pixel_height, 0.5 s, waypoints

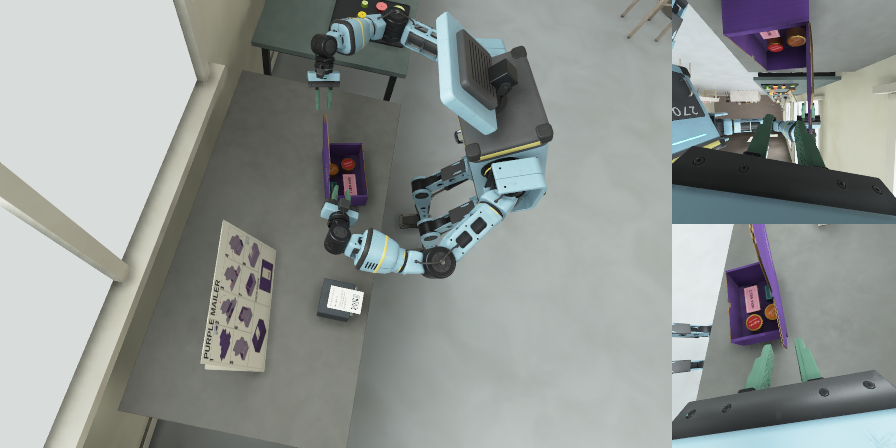R 68 1243 994, 5 81 -58, -100 0 -8, 30. L 132 1225 635, 10 33 94, -95 -24 19, 31. Base. Camera 1464, 8 92 39, 100 -9 0

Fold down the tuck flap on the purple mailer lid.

R322105221 L331180268535476469500 B500500500
